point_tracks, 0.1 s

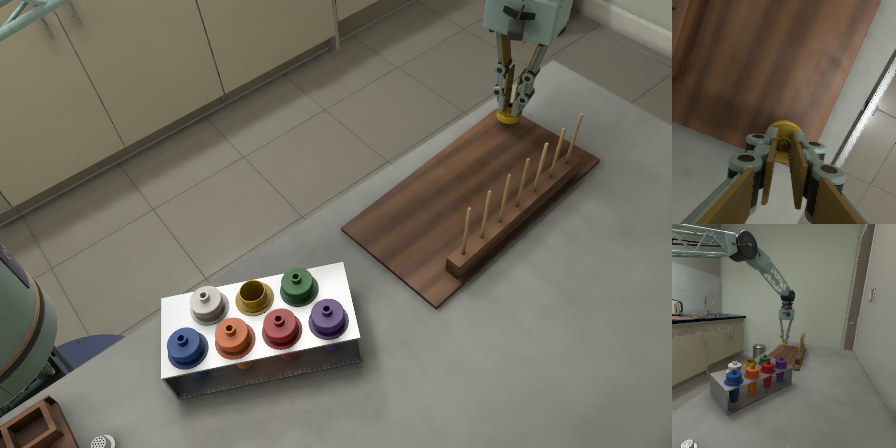R 333 -234 1114, 10 61 79, -82 -39 41, 14. Base. Camera 1633, -9 -61 -79
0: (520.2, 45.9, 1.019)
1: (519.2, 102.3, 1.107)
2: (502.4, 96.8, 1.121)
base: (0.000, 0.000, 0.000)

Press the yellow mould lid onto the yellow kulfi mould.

0: (508.4, 41.7, 0.981)
1: (506.6, 100.2, 1.069)
2: (491.7, 95.2, 1.081)
